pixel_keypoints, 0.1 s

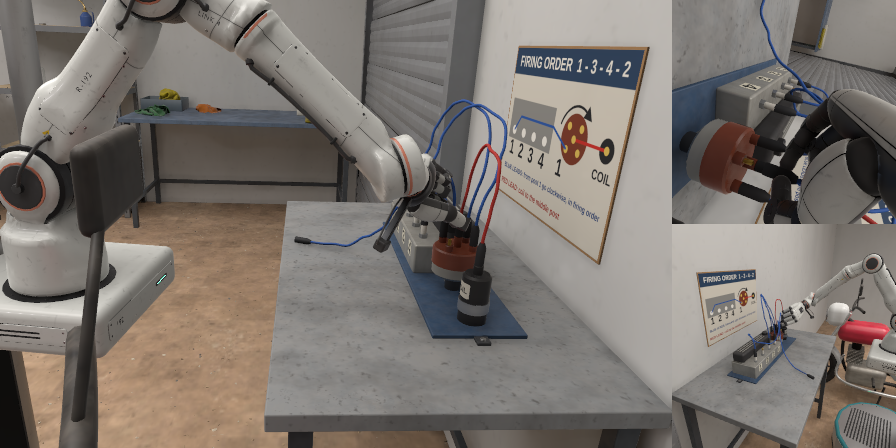R 233 -7 992, 80 37 46, -37 -30 88, 1, tips 26 50 154, 26 81 156, 9 65 89, -15 62 79, -31 60 72. Base. Camera 474, 4 -94 -33

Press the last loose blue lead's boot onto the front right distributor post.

R572464504620502506615498501t502508497i502491495m500500500r501501499l501500500 B500500500
